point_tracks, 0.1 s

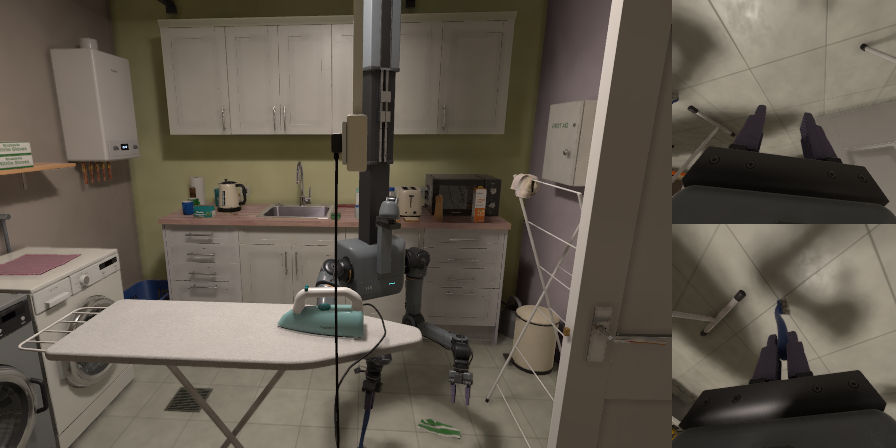R 146 815 1744, -14 99 -1, 49 7 87, 14. L 548 779 1718, -10 97 -22, 86 -3 -50, 50. Base. Camera 1497, 0 -97 -23
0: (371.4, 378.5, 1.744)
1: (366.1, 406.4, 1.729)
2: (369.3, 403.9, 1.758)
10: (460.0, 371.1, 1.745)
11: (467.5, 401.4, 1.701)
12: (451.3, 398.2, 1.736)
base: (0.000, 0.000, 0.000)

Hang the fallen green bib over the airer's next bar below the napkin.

0: (371.4, 378.4, 1.745)
1: (366.8, 405.8, 1.736)
2: (368.6, 404.3, 1.753)
10: (458.7, 371.4, 1.757)
11: (471.5, 402.1, 1.709)
12: (445.8, 397.9, 1.755)
